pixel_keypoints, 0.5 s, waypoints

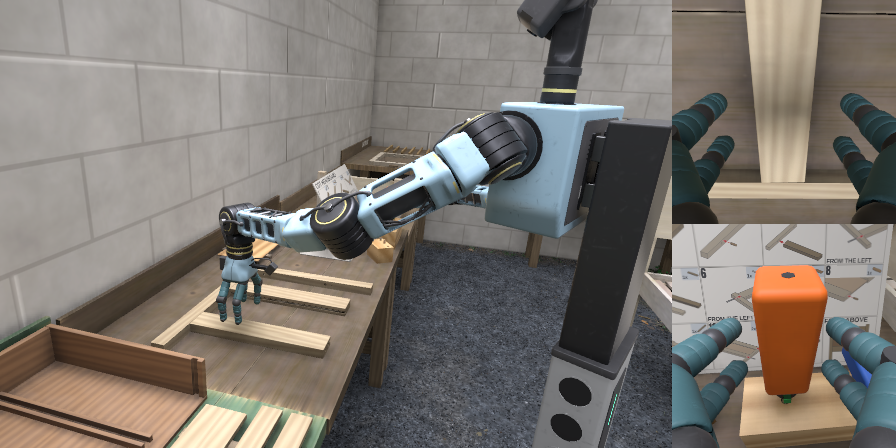R 220 -84 1666, -91 13 40, 35 -29 89, 60, tips 19 -38 131, 19 38 131, -19 38 131, -19 -38 131. L -227 198 1048, -5 95 31, -27 28 -92, 81, tips 19 48 131, 19 -49 131, -19 -48 131, -19 49 131. Base. Camera 1376, 4 -95 -31

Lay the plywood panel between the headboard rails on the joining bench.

R603460488569472488573464489t500499500i500500500m500500500r500499500 L404552499395635503414608496t500500500i500500500m500500500r500500500 B500500500
